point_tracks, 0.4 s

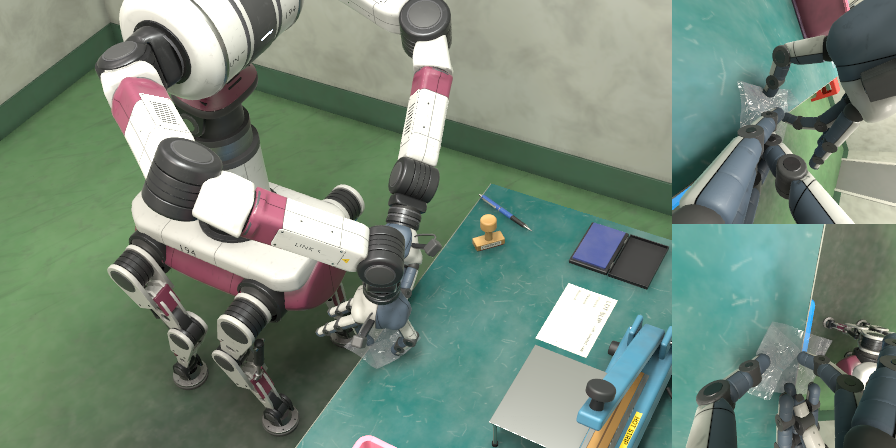R 79 202 1585, 4 66 75, -92 -26 28, 30, tips 0 -25 145, 23 103 129, 0 23 147, -23 101 131. L 77 145 1611, -26 95 -17, -74 -31 -60, 0, tips 0 -20 143, 23 -9 155, 0 -32 158, -23 -10 155. Camera 1268, -12 -71 -69
0: (380.9, 299.9, 1.494)
1: (395.4, 346.3, 1.578)
2: (367.6, 337.4, 1.592)
3: (0.000, -0.025, 0.145)
4: (0.023, 0.103, 0.129)
5: (0.000, 0.023, 0.147)
6: (-0.023, 0.101, 0.131)
10: (396.8, 240.7, 1.631)
11: (375.2, 305.5, 1.605)
12: (383.4, 308.5, 1.617)
13: (0.000, -0.020, 0.143)
14: (0.023, -0.009, 0.155)
15: (0.000, -0.032, 0.158)
16: (-0.023, -0.010, 0.155)

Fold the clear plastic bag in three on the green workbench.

0: (380.3, 299.8, 1.497)
1: (394.8, 346.3, 1.581)
2: (366.4, 337.1, 1.595)
3: (0.000, -0.026, 0.145)
6: (-0.023, 0.102, 0.129)
10: (397.0, 241.9, 1.633)
11: (375.4, 306.6, 1.607)
12: (383.6, 309.6, 1.619)
13: (0.000, -0.038, 0.132)
15: (0.000, -0.013, 0.156)
